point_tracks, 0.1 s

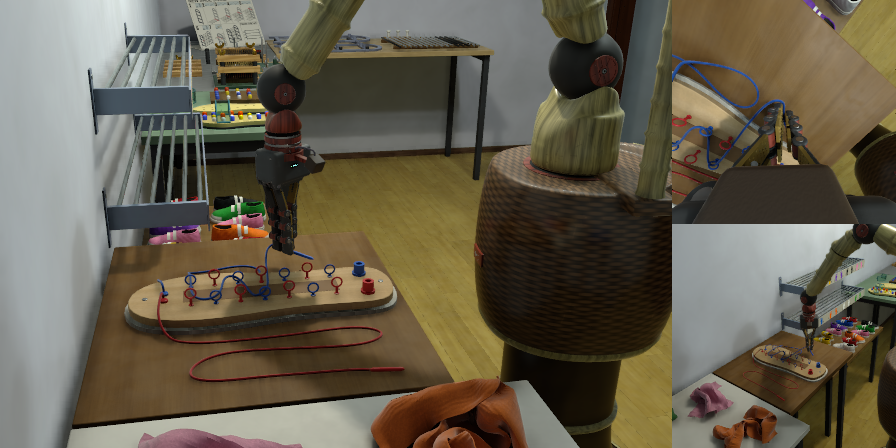R -91 32 1288, 0 93 37, 67 -28 69, 2. Camera 556, 1 -93 -37
0: (283.0, 178.0, 1.243)
1: (280.4, 242.6, 1.280)
2: (289.2, 239.0, 1.296)

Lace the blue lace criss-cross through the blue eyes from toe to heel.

0: (279.5, 180.1, 1.226)
1: (276.1, 244.8, 1.266)
2: (286.5, 242.9, 1.274)
